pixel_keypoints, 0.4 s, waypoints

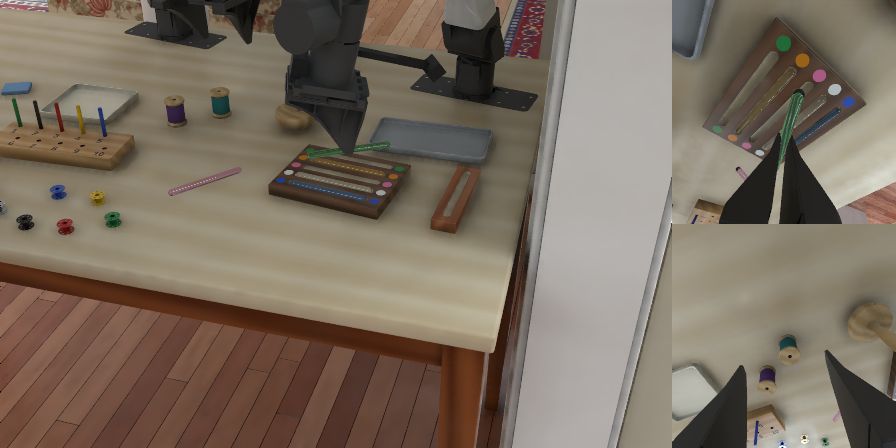R -168 -292 1278, 3 88 48, 90 18 -40, 75. L 17 -104 1080, -19 81 56, 6 58 -82, 8. Camera 1366, -2 -83 -56

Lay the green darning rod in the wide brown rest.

R383117500 L544256528517376537521365530
